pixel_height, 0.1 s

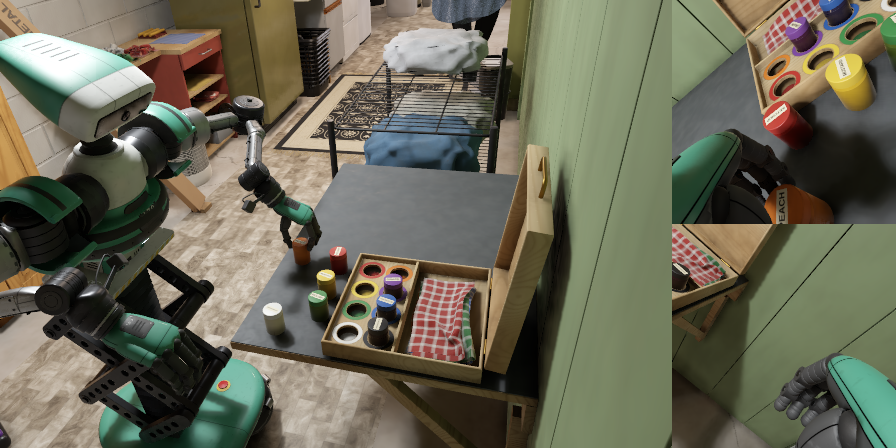R -307 636 563, 14 99 -2, 97 -14 -19, 35, tips 15 22 124, 21 71 125, 4 72 125, -13 72 122, -27 73 109. L -152 781 1106, 1 100 0, -98 1 22, 37, tips 15 -15 124, 21 -67 126, 4 -67 126, -12 -60 122, -27 -63 109. Base. Camera 837, -4 55 84, 100 8 0

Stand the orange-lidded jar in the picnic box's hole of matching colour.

R178373200t500500500i500500500r500499500l500500500 L301244056500500500485t500488499i500507498m500504499r500500500l500500500 B500500500
